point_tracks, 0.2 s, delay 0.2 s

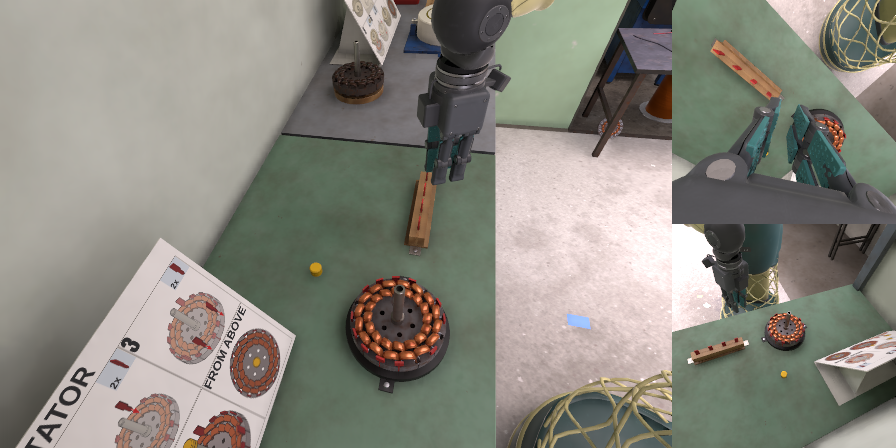R 176 -93 590, 10 64 76, 17 75 -64, 20. Camera 640, -9 -64 -76
0: (455.0, 98.7, 0.498)
1: (439.2, 157.4, 0.603)
2: (448.1, 173.5, 0.577)

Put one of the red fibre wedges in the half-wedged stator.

0: (444.6, 117.4, 0.527)
1: (428.2, 171.2, 0.631)
2: (442.8, 185.2, 0.606)
